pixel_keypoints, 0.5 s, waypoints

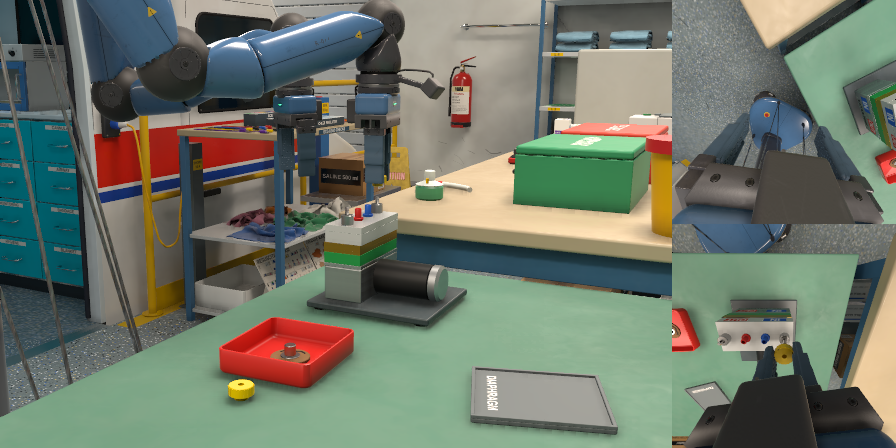R 64 -77 1174, 0 98 20, 29 -19 94, 25. L -70 -102 1341, 2 98 20, 38 18 -91, 94. Base. Camera 347, 0 -98 -20

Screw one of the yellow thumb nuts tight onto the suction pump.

R541313501538432505543428498 L457309500 B500500500
